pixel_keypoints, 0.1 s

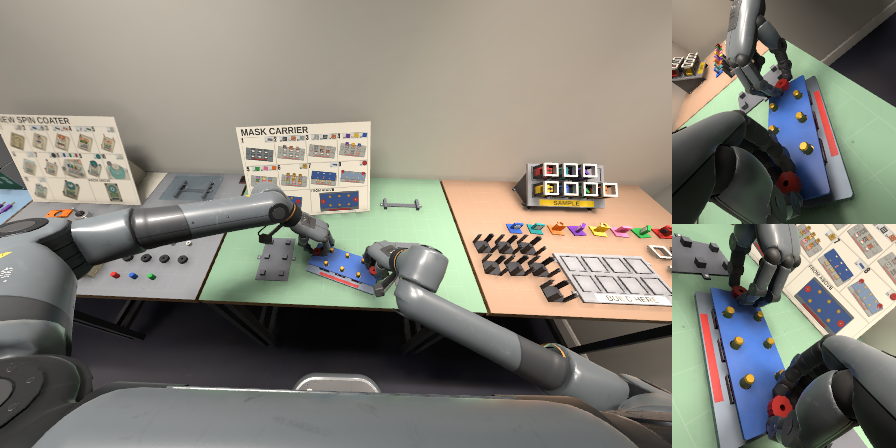R 108 130 629, -1 62 78, -38 -72 57, 18, tips 17 31 123, 25 66 124, 6 64 124, -13 40 58. L -59 78 670, -1 62 78, -100 -5 2, 18, tips 18 -31 123, 25 -66 124, 6 -65 124, -13 -41 58. Base. Camera 618, 0 -62 -78

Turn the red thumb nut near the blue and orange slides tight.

R543533499538573505536562493t501505499i500498499m500497499r500501499 L477500501476535504483539496t500495499i500505499m500501500r500499499 B500500500
